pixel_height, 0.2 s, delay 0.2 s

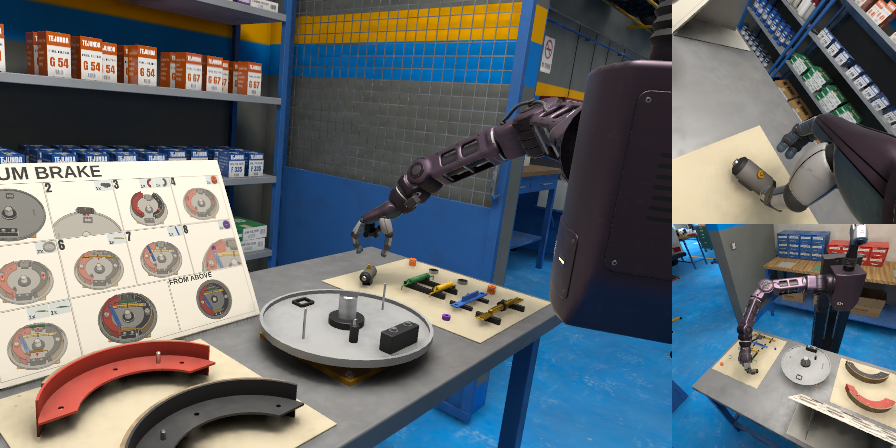R 104 300 1118, 0 100 0, -94 0 33, 42, tips 13 12 104, 20 66 105, 5 67 105, -9 34 56, -18 33 50. Base. Camera 378, 2 22 98, 100 -8 0

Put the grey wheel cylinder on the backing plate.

R368263047500500500499t500500500i500500500m500500500l500500500 B500500500
